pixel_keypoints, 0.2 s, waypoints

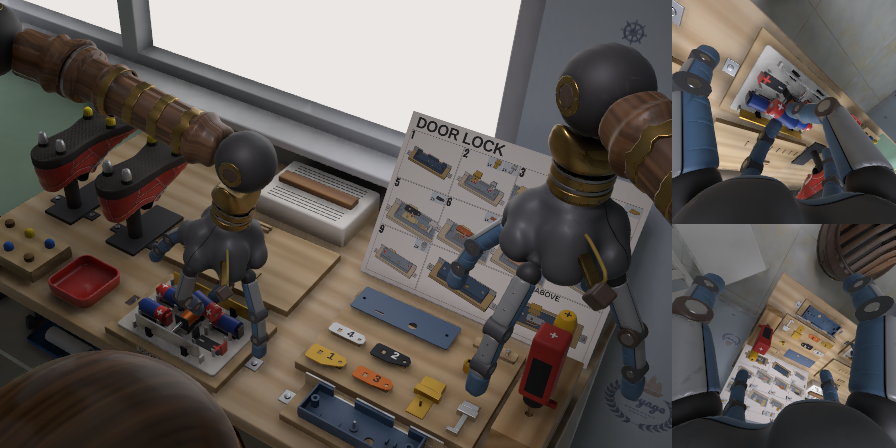R 218 110 846, -5 79 61, -71 -45 54, 195, tips 0 -110 179, 109 0 179, 0 109 179, -109 0 179. L -199 117 1214, -29 70 65, -61 38 -69, 16, tips 0 17 178, 115 0 177, 0 -18 178, -116 0 177. Base. Camera 936, 5 -79 -61

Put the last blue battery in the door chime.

R725521500 L388553495368638498377627491t500482489i500500500m500526483r499500500 B500500500
